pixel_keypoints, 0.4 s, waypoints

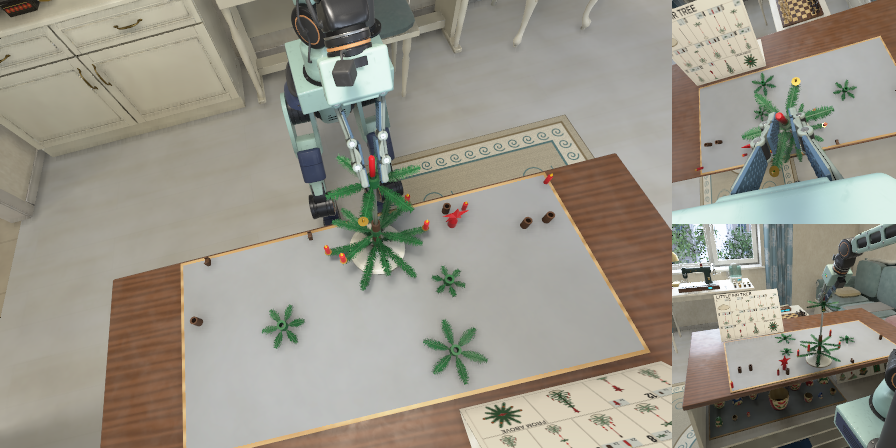R 60 -87 580, 22 84 49, -97 25 2, 20. Camera 849, -13 -43 -90

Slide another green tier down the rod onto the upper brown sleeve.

R526369654542459640532462640
